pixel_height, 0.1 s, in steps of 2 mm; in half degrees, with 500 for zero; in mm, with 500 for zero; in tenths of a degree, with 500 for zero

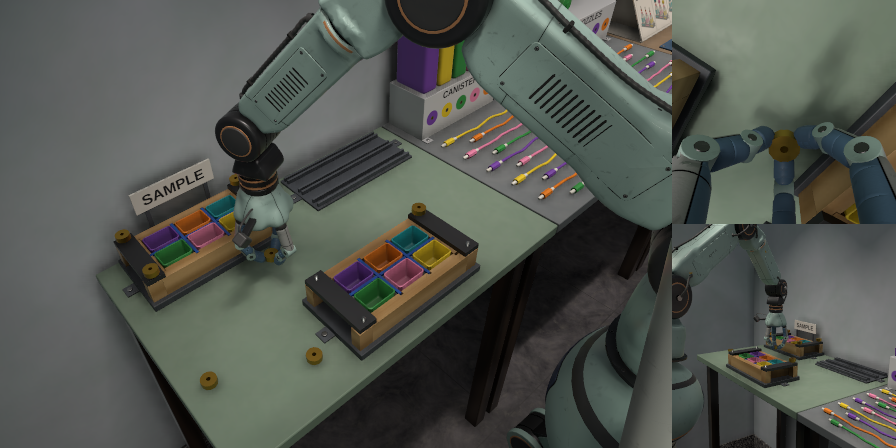R -144 659 661, -1 100 0, -72 -1 70, 18, tips 0 -17 145, 15 9 145, -14 8 146. Base. Camera 1496, -3 67 74, 100 5 0

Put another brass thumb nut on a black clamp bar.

R290247423499468499503t500527482i466480472m534480470
